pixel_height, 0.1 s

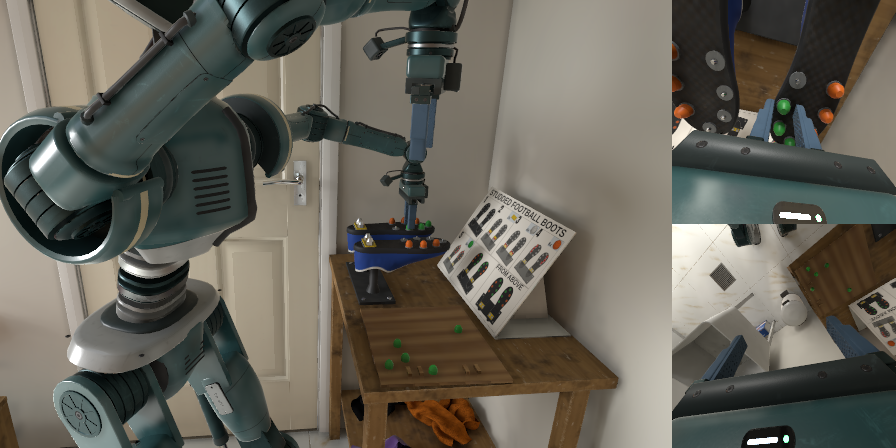R 128 96 656, 0 100 0, 28 0 96, 110. L 226 411 1250, 1 100 0, -11 0 99, 28. Base. Camera 583, 1 32 95, 100 -2 0

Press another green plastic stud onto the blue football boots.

R421144487 L409217187500500500500 B500500500
